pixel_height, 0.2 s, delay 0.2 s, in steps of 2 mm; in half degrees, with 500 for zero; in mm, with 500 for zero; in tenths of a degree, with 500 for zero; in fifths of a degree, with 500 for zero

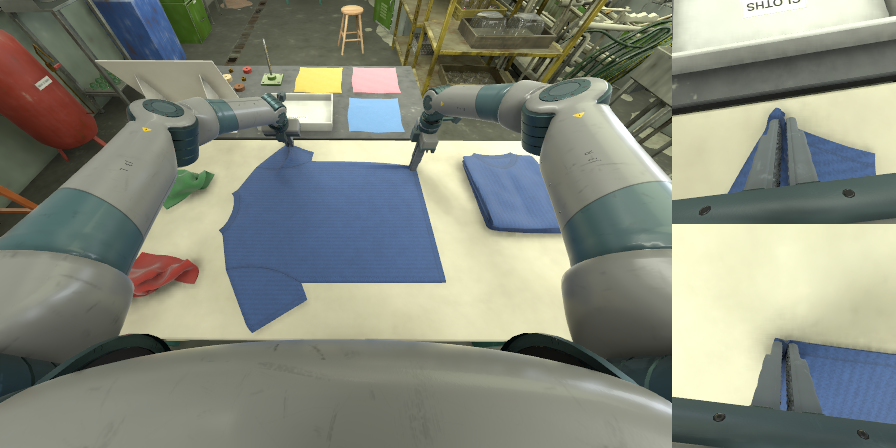R 301 624 652, 0 100 0, -1 0 -100, 7. L -194 620 784, 1 86 50, 100 0 -1, 8. Base. Head 0 58. Camera 1458, 0 85 53, 100 0 0

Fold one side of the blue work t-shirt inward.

R412167416500500500495 L289143418499500500495 B500500500
